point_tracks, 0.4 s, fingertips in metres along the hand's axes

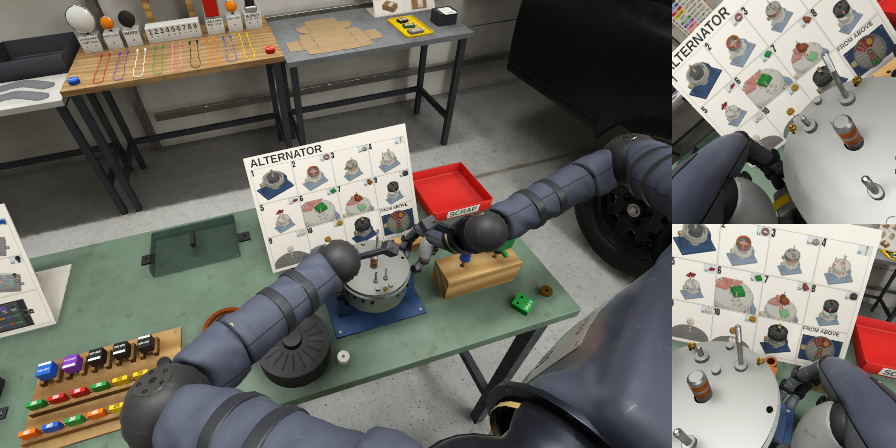R 160 84 866, -39 73 56, -14 -65 74, 37, tips 13 21 124, 24 73 126, 6 72 125, -10 40 66, -21 39 60. L -4 124 839, 4 70 71, 30 67 -68, 28, tips 15 -21 125, 24 -63 127, 7 -66 126, -10 -40 66, -22 -39 60. Base. Camera 804, -4 -70 -71
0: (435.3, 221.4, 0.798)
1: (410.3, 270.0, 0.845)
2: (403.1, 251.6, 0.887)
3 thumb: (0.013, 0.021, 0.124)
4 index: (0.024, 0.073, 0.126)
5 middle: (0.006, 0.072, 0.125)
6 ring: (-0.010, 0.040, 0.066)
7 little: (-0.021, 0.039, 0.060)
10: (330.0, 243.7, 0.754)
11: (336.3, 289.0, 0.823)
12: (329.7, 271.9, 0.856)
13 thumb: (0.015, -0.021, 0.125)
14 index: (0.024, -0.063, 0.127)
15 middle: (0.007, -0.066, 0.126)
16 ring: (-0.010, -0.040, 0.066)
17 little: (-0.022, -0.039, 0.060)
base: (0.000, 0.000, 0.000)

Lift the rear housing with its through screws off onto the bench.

0: (434.2, 220.1, 0.792)
1: (408.8, 268.8, 0.839)
2: (401.8, 250.9, 0.880)
3 thumb: (0.019, 0.022, 0.124)
4 index: (0.025, 0.072, 0.125)
5 middle: (0.006, 0.073, 0.125)
7 little: (-0.022, 0.039, 0.059)
10: (332.3, 241.9, 0.749)
11: (337.0, 284.1, 0.825)
12: (333.3, 274.0, 0.844)
13 thumb: (0.019, -0.054, 0.114)
14 index: (0.021, -0.040, 0.119)
15 middle: (0.006, -0.051, 0.119)
16 ring: (-0.010, -0.040, 0.063)
17 little: (-0.021, -0.039, 0.057)
base: (0.000, 0.000, -0.001)
